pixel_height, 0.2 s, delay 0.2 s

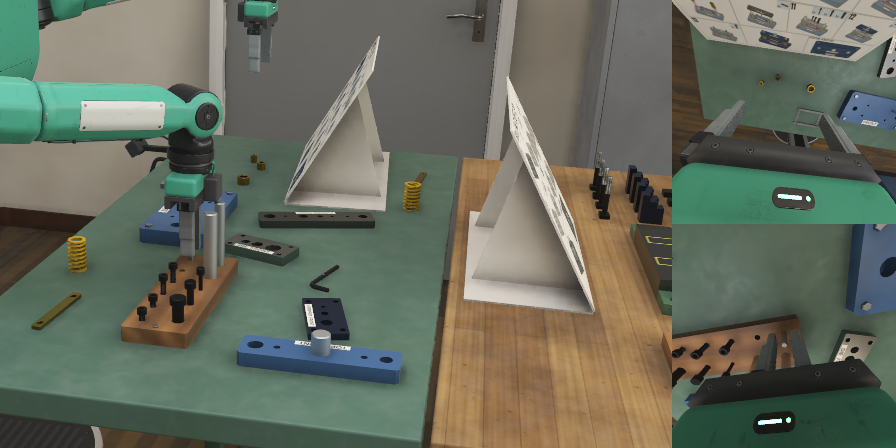R -194 535 1371, 0 100 0, 15 0 99, 21. L -134 349 1929, 0 100 0, -12 0 -99, 110. Base. Camera 582, 2 34 94, 100 -5 0

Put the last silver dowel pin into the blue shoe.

R190243048500500500479 L259060233
